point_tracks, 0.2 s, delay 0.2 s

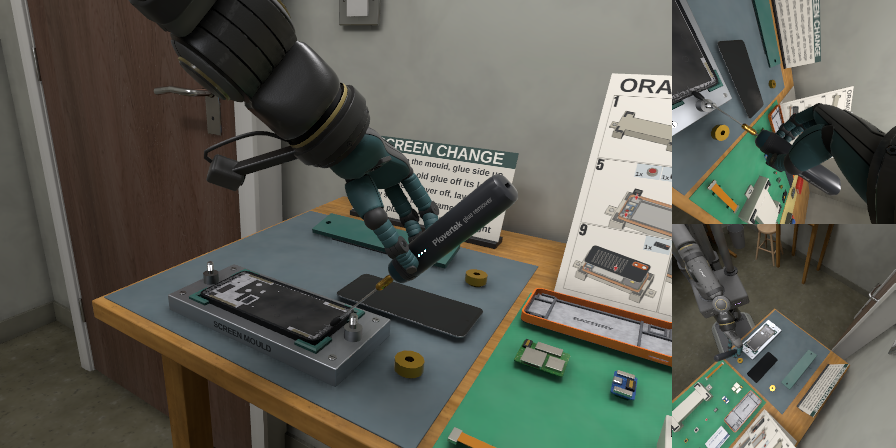R 68 23 402, 45 89 -1, 56 -27 78, 21, tips 12 21 104, 20 55 105, 5 55 106. Base. Camera 286, 2 -94 -34
0: (352.3, 123.2, 0.403)
1: (405.2, 258.5, 0.386)
2: (425.8, 243.1, 0.418)
3: (0.012, 0.021, 0.104)
4: (0.020, 0.055, 0.105)
5: (0.005, 0.055, 0.106)
base: (0.000, 0.000, 0.000)

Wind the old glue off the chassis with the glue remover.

0: (353.7, 122.2, 0.406)
1: (410.4, 253.4, 0.395)
2: (423.3, 243.8, 0.415)
3: (0.014, 0.038, 0.099)
4: (0.018, 0.047, 0.103)
5: (0.005, 0.047, 0.102)
